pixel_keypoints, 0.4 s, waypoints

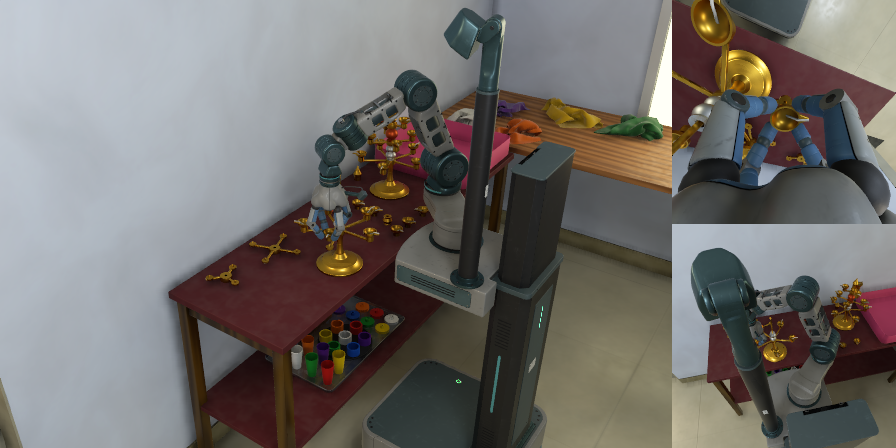R -18 21 2096, -1 86 51, -87 24 -42, 35, tips 0 -26 157, 28 0 158, 0 28 158, -26 0 157. Base. Camera 1273, 0 -86 -51

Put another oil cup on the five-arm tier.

R493459501499510499487514503t500508497i486501494m500487495r513501494 B500500500
